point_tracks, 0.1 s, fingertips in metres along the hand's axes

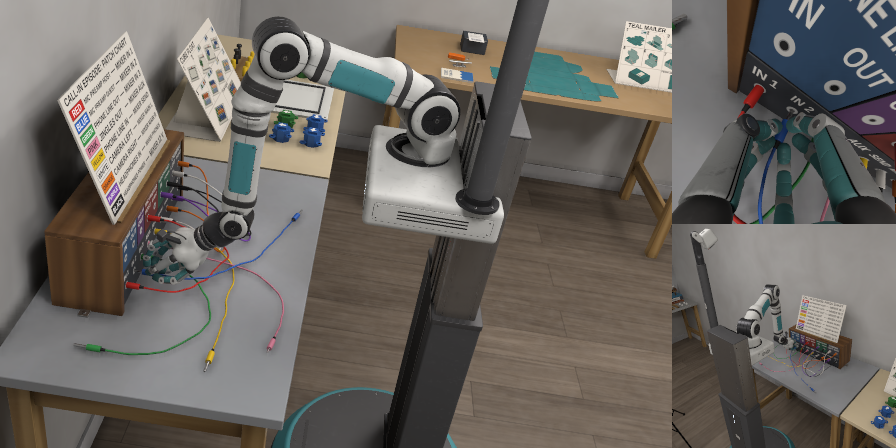R -425 103 1741, -81 45 37, 26 -30 92, 21, tips 0 -17 147, 18 -6 147, 11 15 147, -11 16 147, -19 -6 147. Camera 1169, 13 -83 -55
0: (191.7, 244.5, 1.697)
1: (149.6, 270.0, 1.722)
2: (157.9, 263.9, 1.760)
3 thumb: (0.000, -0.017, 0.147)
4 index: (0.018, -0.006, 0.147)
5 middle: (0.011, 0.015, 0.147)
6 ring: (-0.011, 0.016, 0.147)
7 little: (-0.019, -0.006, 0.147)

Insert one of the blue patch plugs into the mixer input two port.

0: (192.7, 244.9, 1.698)
1: (151.6, 269.8, 1.728)
2: (157.8, 265.1, 1.756)
3 thumb: (0.000, -0.012, 0.146)
4 index: (0.013, -0.004, 0.147)
5 middle: (0.008, 0.010, 0.147)
6 ring: (-0.009, 0.013, 0.147)
7 little: (-0.013, -0.004, 0.147)
